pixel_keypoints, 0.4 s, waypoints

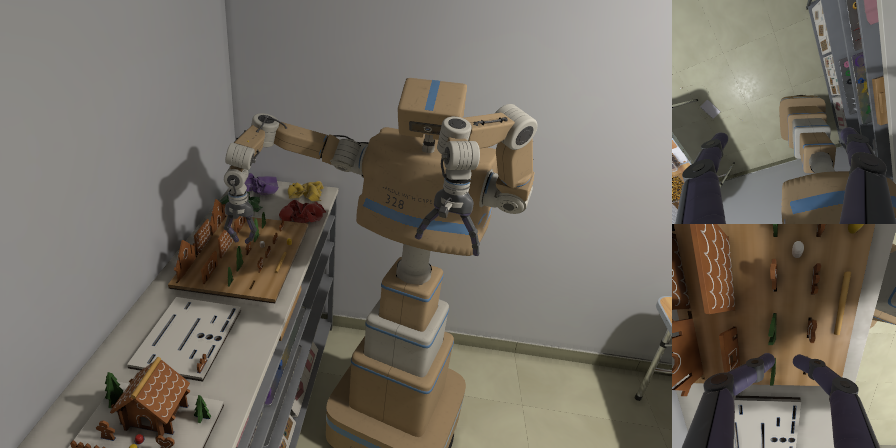R -319 51 1745, -2 86 51, 98 11 -15, 20, tips 0 -19 146, 0 18 147. L 278 46 1290, -3 86 52, -88 -26 39, 126, tips 0 75 146, 0 -74 147. Base. Camera 1094, 3 -86 -51

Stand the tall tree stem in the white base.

R403475500401520499410522500t500500500i500501500 L616463500582514500638538500 B441479500
